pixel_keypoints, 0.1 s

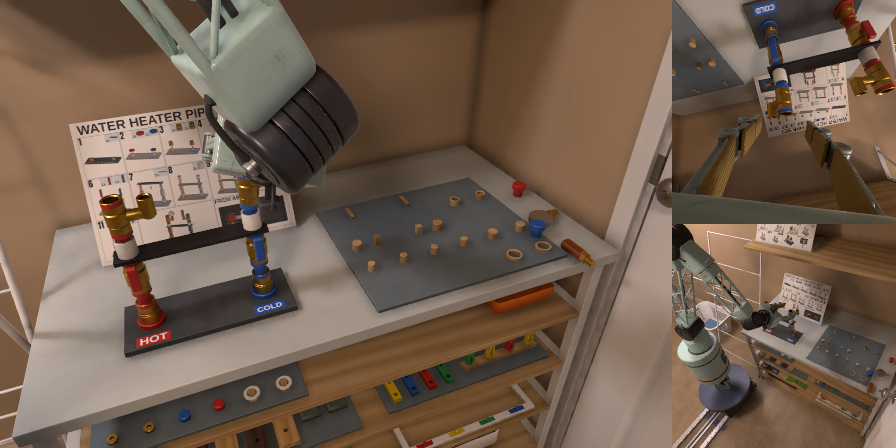R -128 -100 734, -27 -5 96, -95 -13 -27, 84. Base. Camera 623, -4 -83 -55

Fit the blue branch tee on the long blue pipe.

R405369488443408484374383504 B500500500
